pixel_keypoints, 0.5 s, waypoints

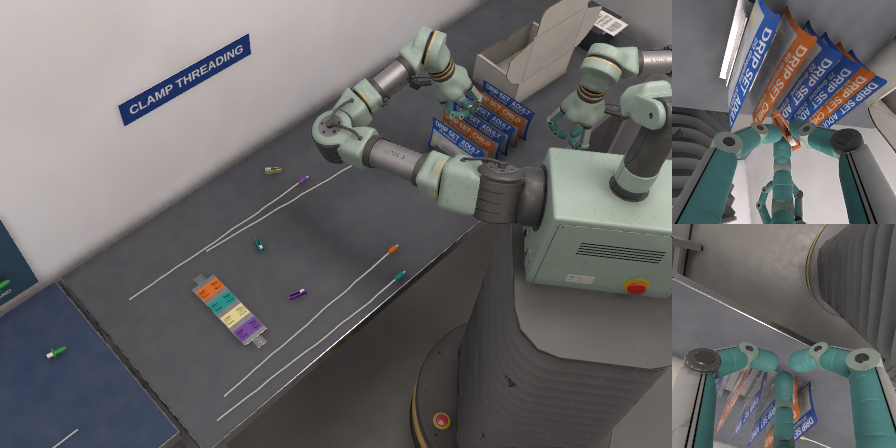R 550 -201 1658, -3 55 83, -75 54 -39, 12, tips 0 -15 132, 12 7 132, -12 7 132. L 317 -277 1696, 50 44 75, -17 -80 58, 7, tips 0 15 147, 7 -7 146, -8 -7 146. Base. Camera 1368, 2 -59 -81

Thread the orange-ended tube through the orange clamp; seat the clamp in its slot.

R745319498733366499723379498t500501500i501500500m499500500 L609285499627324498629333501t500494498i498503499m502504498 B406587576
